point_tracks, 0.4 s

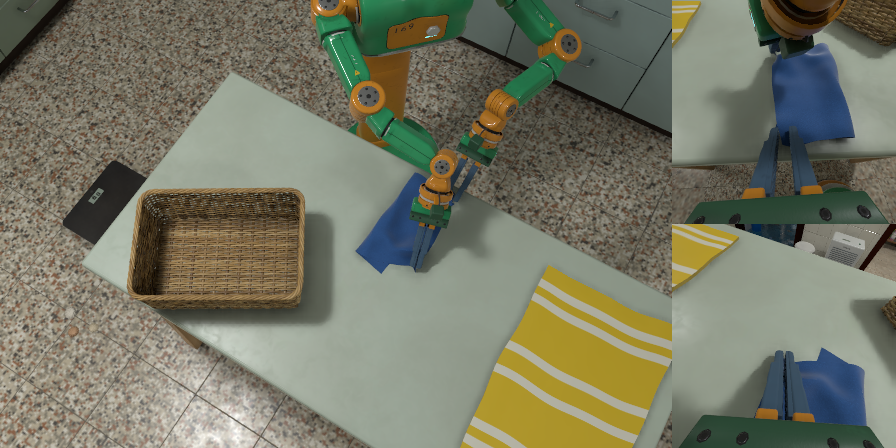R 175 81 1532, -20 89 40, -97 -25 7, 2. L 265 -69 1605, -38 81 44, -86 -48 14, 14. Camera 2274, -3 -39 -92
0: (429.7, 210.6, 1.485)
1: (420.6, 261.7, 1.532)
2: (410.7, 259.2, 1.533)
10: (476.8, 147.2, 1.552)
11: (445.2, 189.0, 1.607)
12: (458.6, 196.2, 1.602)

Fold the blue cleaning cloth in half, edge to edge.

0: (429.0, 210.8, 1.485)
1: (420.5, 262.1, 1.532)
2: (409.6, 259.3, 1.533)
10: (477.7, 149.0, 1.554)
11: (447.7, 191.3, 1.610)
12: (457.7, 196.7, 1.606)
